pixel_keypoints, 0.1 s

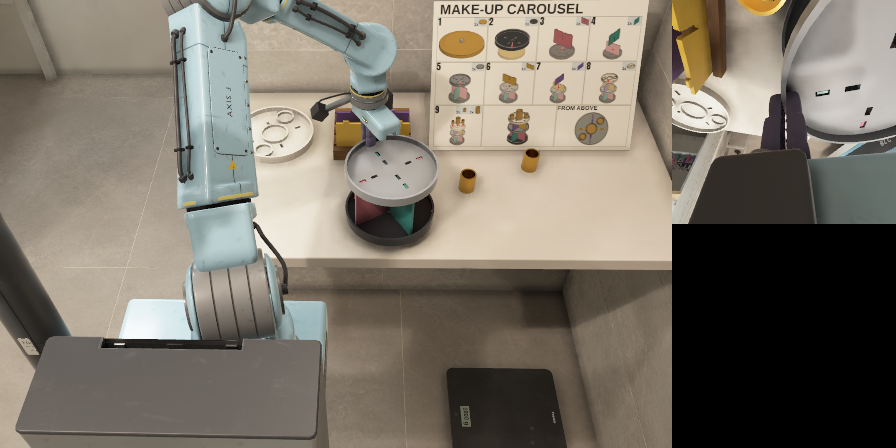R 61 -161 1284, 4 67 74, 48 64 -60, 3. Camera 996, -3 -66 -75

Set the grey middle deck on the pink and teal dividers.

R531293500526363504536379497
